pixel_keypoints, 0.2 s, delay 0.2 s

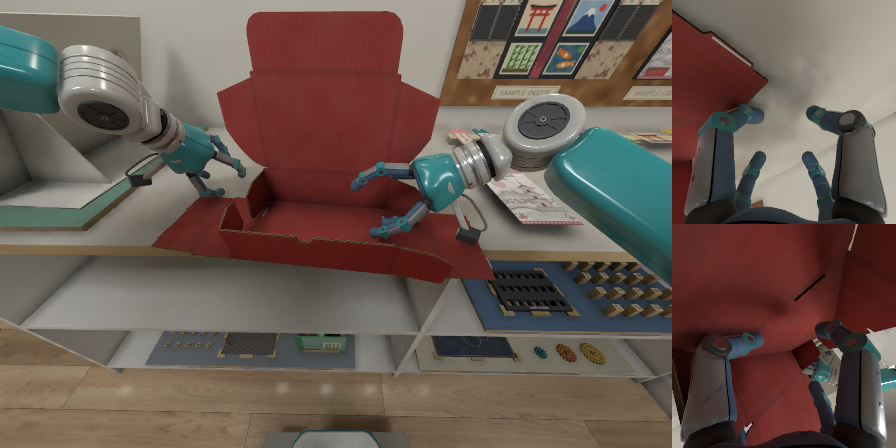R 64 -26 364, -81 36 46, -58 -60 -55, 76, tips 0 -37 122, 51 0 123, 0 52 123, -59 0 122. L -237 -105 467, 16 23 96, -99 0 17, 66, tips 0 40 123, 37 0 122, 0 -40 123, -40 0 123. Base. Head 0 42. Camera 1065, 0 -74 -67

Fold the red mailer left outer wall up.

R613434516554514524520448501t500482501i500500500m500500500r507500501 L320390419352441437396436448t500500500i506500501m500500500r500500500 B500500500
